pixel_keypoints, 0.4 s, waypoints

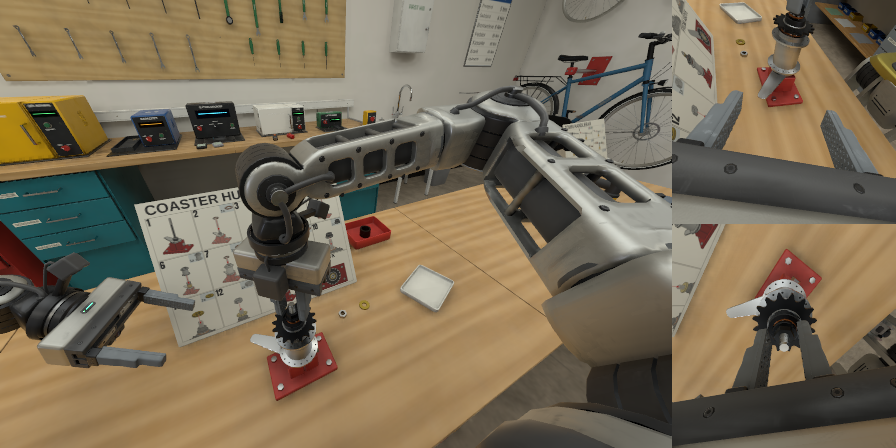R -67 128 342, 0 83 56, 96 15 -22, 27. L -258 165 353, 93 28 25, 6 56 -83, 79. Base. Camera 475, 0 -83 -56

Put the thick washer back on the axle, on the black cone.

R445522475442612478468621483 L245635499318705500352615500 B500500500
